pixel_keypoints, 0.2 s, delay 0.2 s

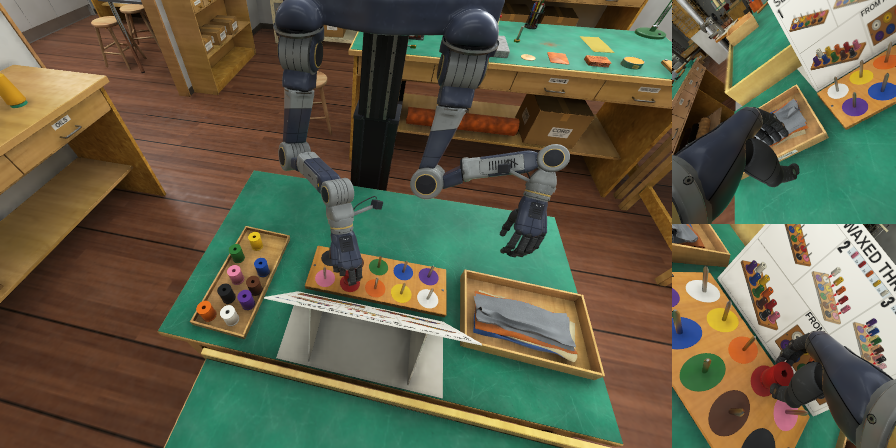R 42 135 866, 0 64 77, 22 75 -63, 30, tips 16 23 124, 24 67 125, 7 68 125, -10 43 56, -22 42 51. L 468 48 851, -12 61 78, 22 -75 62, 47, tips 15 -16 124, 21 -78 125, 4 -78 125, -13 -78 122, -28 -80 109. Base. Camera 836, 0 -64 -77

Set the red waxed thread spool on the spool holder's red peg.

R516538515513566508515582519t501512498i499495499m500493498r500500500l501499501 L693483500665512497668537503t500500500i500500500r500500500l500500500 B500500500
